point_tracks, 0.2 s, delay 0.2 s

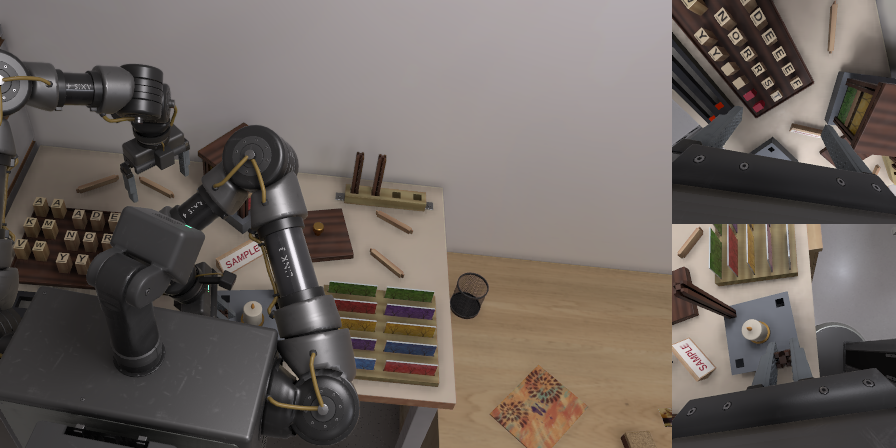R -206 182 1347, 42 55 72, 9 76 -64, 17. L -359 -85 1439, -9 65 75, 73 -47 49, 110. Base. Camera 1266, 10 -65 -76
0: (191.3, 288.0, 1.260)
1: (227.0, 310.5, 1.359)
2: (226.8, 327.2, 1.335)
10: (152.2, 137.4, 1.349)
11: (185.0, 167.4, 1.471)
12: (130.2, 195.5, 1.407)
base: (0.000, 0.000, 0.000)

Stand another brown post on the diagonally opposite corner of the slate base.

0: (192.0, 287.9, 1.261)
1: (227.2, 306.9, 1.365)
2: (226.9, 331.2, 1.330)
10: (152.2, 137.0, 1.349)
11: (185.1, 167.2, 1.471)
12: (130.2, 195.1, 1.407)
